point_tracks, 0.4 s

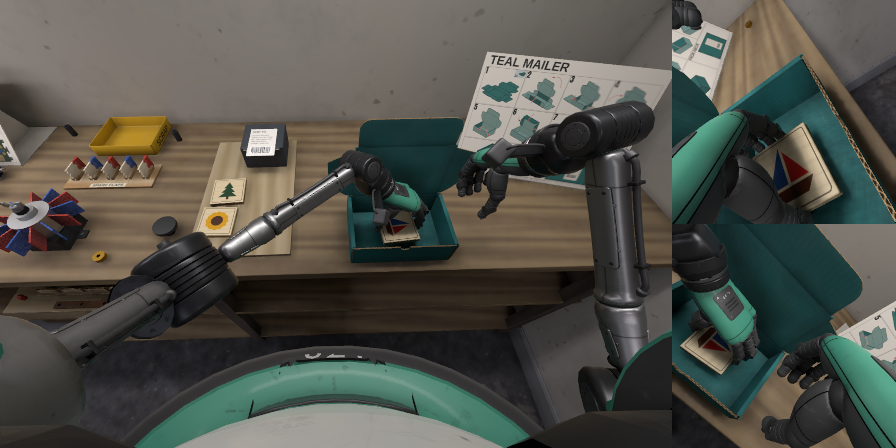R 260 -44 503, 3 68 74, -20 -72 67, 46, tips 15 16 124, 21 77 125, 4 78 125, -13 78 121, -28 80 109. L 151 4 654, 0 57 82, -99 11 -8, 83, tips 15 1 125, 21 -96 125, 4 -97 125, -13 -97 121, -28 -93 108. Base. Head -1 55. Camera 1437, 0 -57 -82
0: (500.5, 142.7, 0.415)
1: (483.0, 212.0, 0.481)
2: (463.9, 188.7, 0.525)
3: (0.015, 0.016, 0.124)
4: (0.021, 0.077, 0.125)
5: (0.004, 0.078, 0.125)
6: (-0.013, 0.078, 0.121)
7: (-0.028, 0.080, 0.109)
10: (407.7, 192.2, 0.555)
11: (376.2, 227.1, 0.650)
12: (417.1, 222.3, 0.658)
13: (0.015, 0.001, 0.125)
14: (0.021, -0.096, 0.125)
15: (0.004, -0.097, 0.125)
16: (-0.013, -0.097, 0.121)
17: (-0.028, -0.093, 0.108)
base: (0.000, 0.000, 0.000)
head: (-0.020, 0.955)

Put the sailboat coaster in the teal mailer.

0: (500.4, 142.6, 0.415)
1: (483.0, 212.1, 0.481)
2: (463.8, 188.7, 0.526)
10: (404.9, 198.4, 0.572)
11: (377.4, 231.2, 0.668)
12: (412.0, 226.9, 0.675)
13: (0.015, -0.001, 0.125)
14: (0.021, -0.094, 0.126)
17: (-0.028, -0.094, 0.108)
